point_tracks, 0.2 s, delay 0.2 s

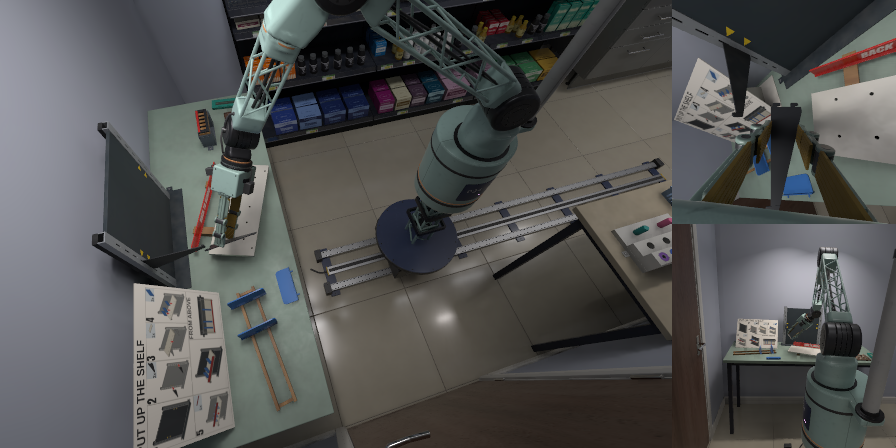R -363 38 1024, -27 88 39, 19 -34 92, 50. Base. Camera 1121, 2 -45 -89
0: (229.4, 201.3, 0.978)
1: (218.4, 238.8, 0.992)
2: (229.5, 230.7, 1.056)
base: (0.000, 0.000, 0.000)

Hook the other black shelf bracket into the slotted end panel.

0: (222.6, 171.9, 1.031)
1: (208.5, 206.9, 1.024)
2: (220.1, 205.9, 1.082)
